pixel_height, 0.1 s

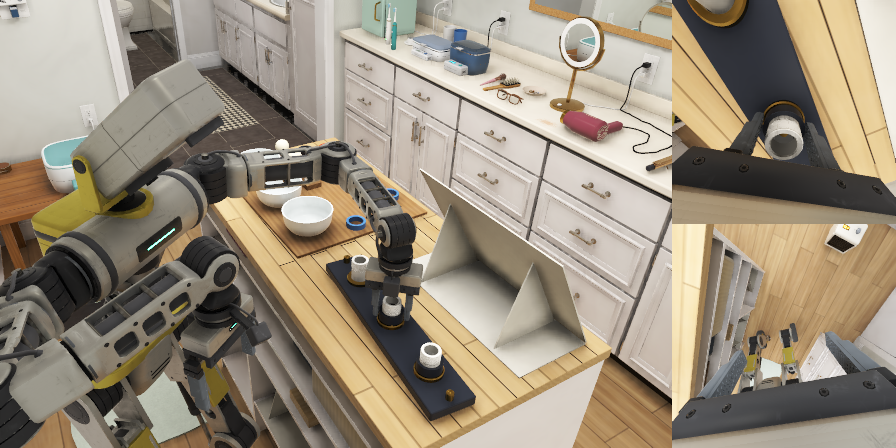R -166 670 604, 0 100 0, -44 0 -90, 110. L 119 829 919, 0 100 0, 97 0 -24, 56. Base. Camera 881, 0 55 83, 100 0 0

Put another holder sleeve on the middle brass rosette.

L391310052500500500510 B500500500
